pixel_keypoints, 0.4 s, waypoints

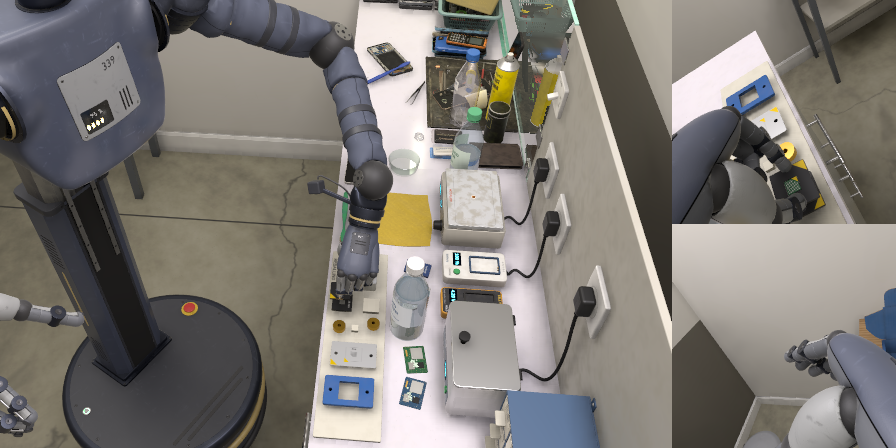R -293 144 676, 83 46 31, -13 71 -69, 96, tips 15 -12 123, 21 106 124, 4 106 125, -13 107 122, -28 104 102. L 9 121 1288, -18 66 73, 9 -73 68, 12, tips 15 -29 124, 15 -67 125, 6 -44 68, -10 -41 60, -22 -40 55. Base. Camera 1097, 1 -68 -74

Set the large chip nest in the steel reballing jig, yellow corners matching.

R117635500 L522520496511568497507579504t500496499i500504499m500500500r500500499l501500499 B500500500
